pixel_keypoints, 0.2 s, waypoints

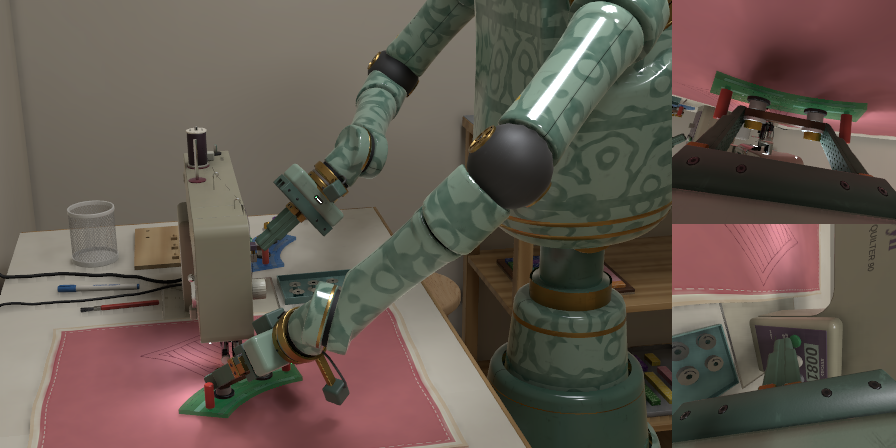R -113 27 1749, -73 68 -3, -60 -66 -45, 0. L -123 192 1467, -57 38 73, -70 24 -68, 94. Base. Camera 696, -2 -94 -33

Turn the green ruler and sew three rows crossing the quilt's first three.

R482448500431531500424519500 L451676500372737501431698498 B500500500
